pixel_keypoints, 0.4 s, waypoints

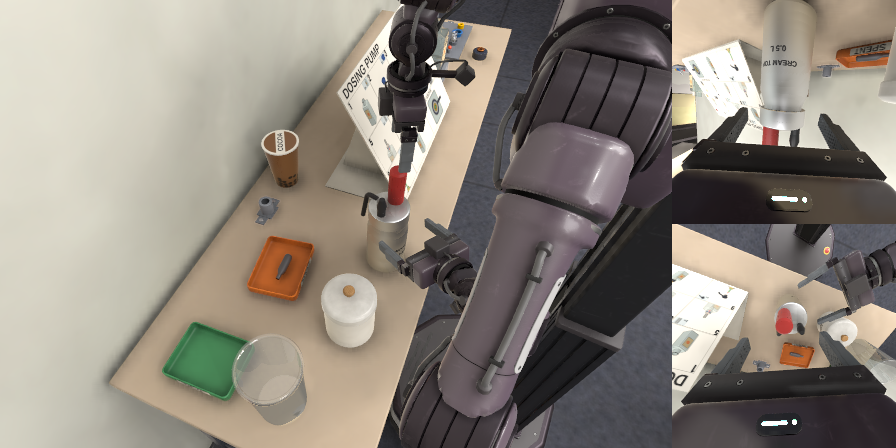R 119 -144 771, 3 63 78, 3 78 -63, 100. L 145 25 856, -46 -47 76, -87 40 -28, 102. Base. Camera 853, -4 -63 -78

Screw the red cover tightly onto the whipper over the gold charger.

R570295500 L624556423554526429607487432 B500500500
